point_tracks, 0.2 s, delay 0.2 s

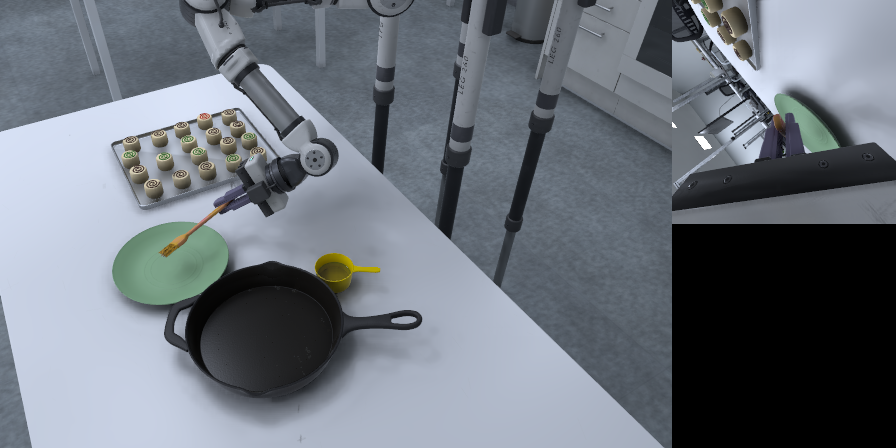R -226 -38 1166, -87 40 29, 48 79 37, 6. Base. Camera 1590, 0 -73 -68
0: (272.1, 179.0, 1.132)
1: (217.9, 198.9, 1.161)
2: (225.2, 209.5, 1.171)
base: (0.000, 0.000, 0.000)

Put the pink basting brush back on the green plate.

0: (273.0, 193.4, 1.165)
1: (221.1, 213.9, 1.195)
2: (226.5, 221.7, 1.202)
